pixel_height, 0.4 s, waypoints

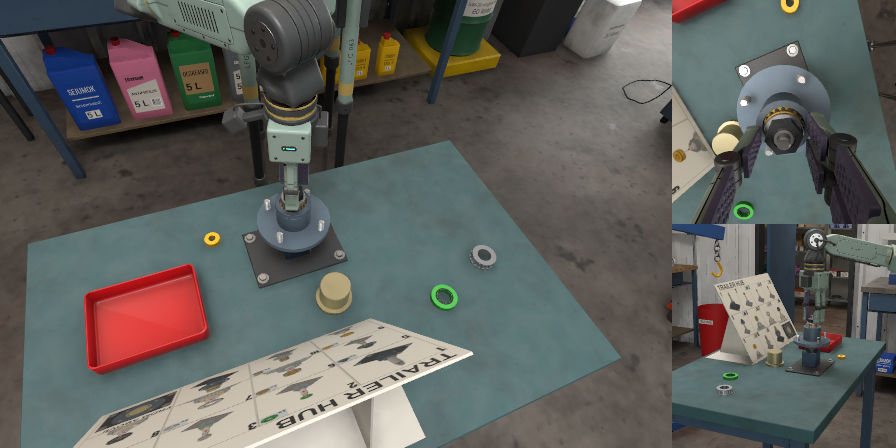R -33 466 402, 0 100 0, 0 0 100, 41. Base. Camera 642, 6 81 58, 100 -7 0

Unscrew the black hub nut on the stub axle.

R292186176500526500476 B500500500
